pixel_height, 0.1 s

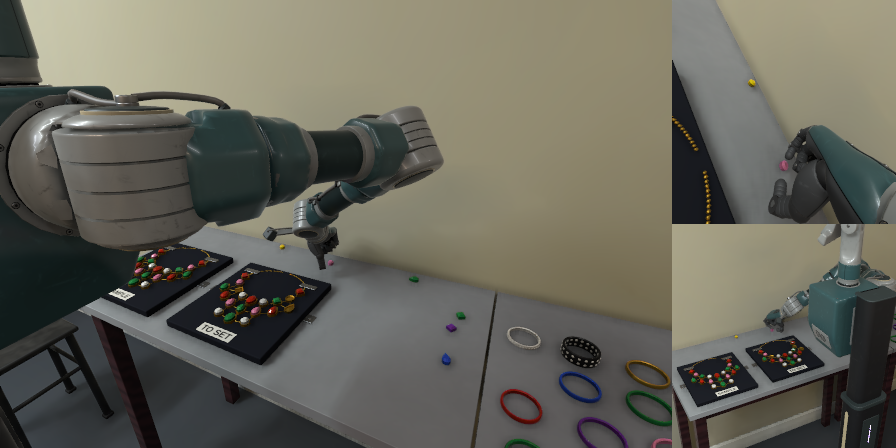R -46 465 833, 21 97 13, -3 -12 99, 17, tips 17 24 106, 17 69 107, 7 44 74, -10 40 66, -22 38 59. Base. Camera 491, -1 39 92, 100 3 0

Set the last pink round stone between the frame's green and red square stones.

R329259016502487497501t500500500i500500500m500500500r500500500l500500500 B500500500
